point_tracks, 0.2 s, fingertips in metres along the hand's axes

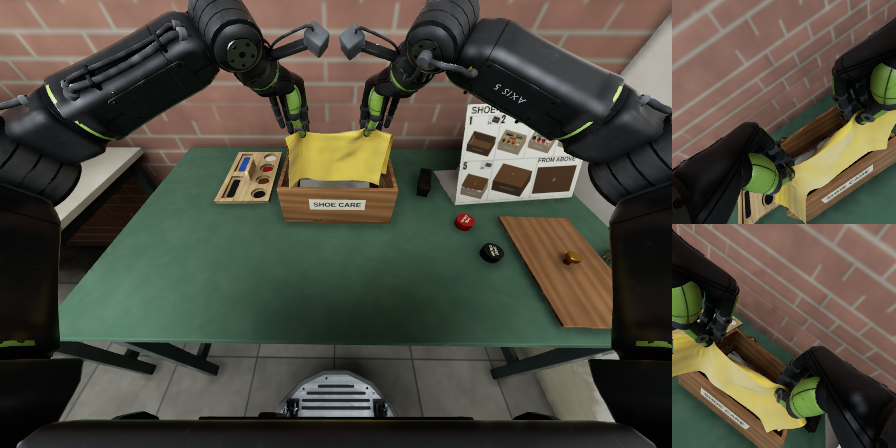R 67 -202 480, -15 58 80, -13 -82 56, 0, tips 16 44 122, 20 58 125, 4 56 125, -13 52 122, -28 54 109. L -72 -204 479, 16 57 81, -11 82 -56, 0, tips 15 -39 124, 21 -50 126, 4 -47 125, -13 -47 122, -28 -49 109. Base. Head 0 49. Camera 529, 0 -66 -75
0: (384.8, 64.9, 0.384)
1: (367.4, 131.7, 0.474)
2: (365.4, 126.3, 0.486)
3 thumb: (0.016, 0.044, 0.122)
4 index: (0.020, 0.058, 0.125)
5 middle: (0.004, 0.056, 0.125)
6 ring: (-0.013, 0.052, 0.122)
7 little: (-0.028, 0.054, 0.109)
10: (282.1, 63.4, 0.383)
11: (300.6, 130.4, 0.474)
12: (302.4, 125.0, 0.485)
13 thumb: (0.015, -0.039, 0.124)
14 index: (0.021, -0.050, 0.126)
15 middle: (0.004, -0.047, 0.125)
16 ring: (-0.013, -0.047, 0.122)
17 little: (-0.028, -0.049, 0.109)
base: (0.000, 0.000, 0.000)
head: (0.001, 0.852)

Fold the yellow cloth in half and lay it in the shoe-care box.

0: (382.2, 60.2, 0.405)
1: (365.9, 124.9, 0.496)
2: (364.1, 119.8, 0.507)
3 thumb: (0.017, 0.054, 0.118)
4 index: (0.020, 0.049, 0.122)
5 middle: (0.004, 0.052, 0.123)
10: (284.9, 58.6, 0.403)
11: (302.1, 123.5, 0.495)
12: (303.8, 118.4, 0.506)
13 thumb: (0.017, -0.055, 0.118)
14 index: (0.020, -0.038, 0.120)
15 middle: (0.005, -0.043, 0.123)
16 ring: (-0.013, -0.048, 0.122)
